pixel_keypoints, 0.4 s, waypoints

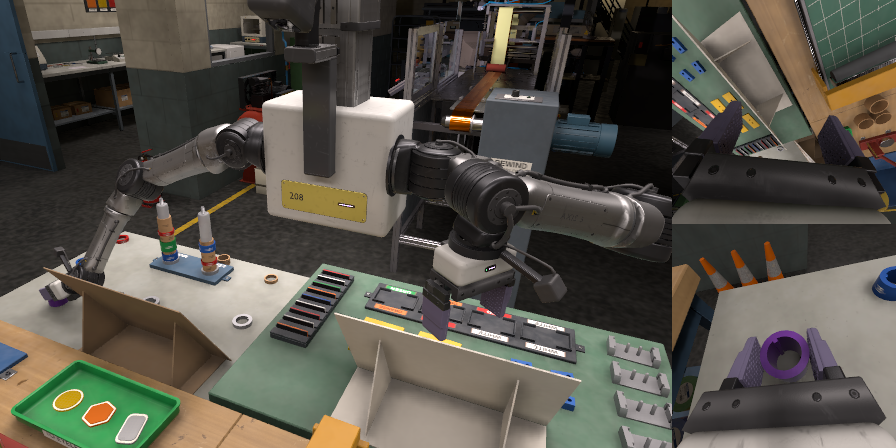R -859 197 1405, -83 23 51, 39 -40 83, 54. L 174 121 622, -2 90 44, -88 20 -44, 94. Base. Camera 865, 2 -90 -44

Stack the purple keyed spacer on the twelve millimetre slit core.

R246536460227545493250534478 L639515501 B500500500
